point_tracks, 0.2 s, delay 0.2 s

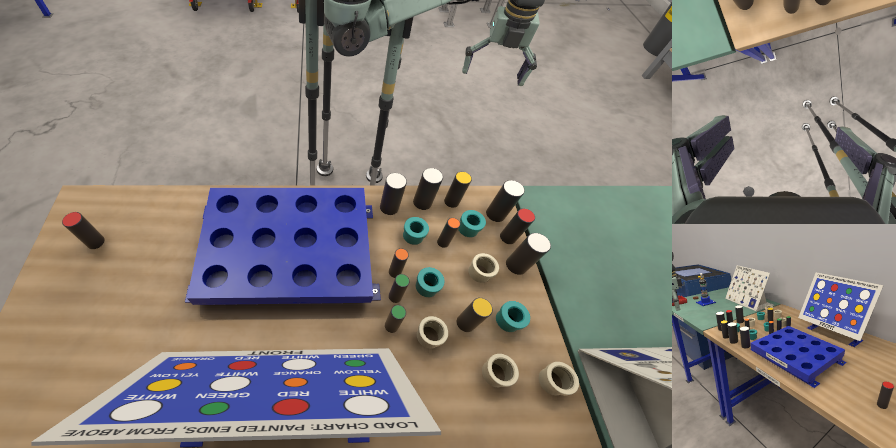R 382 -362 889, -3 55 84, -97 -21 10, 120. Base. Camera 770, 3 -54 -84
0: (512.4, 26.2, 0.789)
1: (520.2, 80.0, 0.882)
2: (462.1, 70.4, 0.896)
base: (0.000, 0.000, 0.000)

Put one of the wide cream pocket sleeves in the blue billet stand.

0: (512.3, 27.4, 0.788)
1: (520.0, 81.0, 0.882)
2: (461.9, 71.4, 0.896)
base: (0.084, -0.004, 0.114)
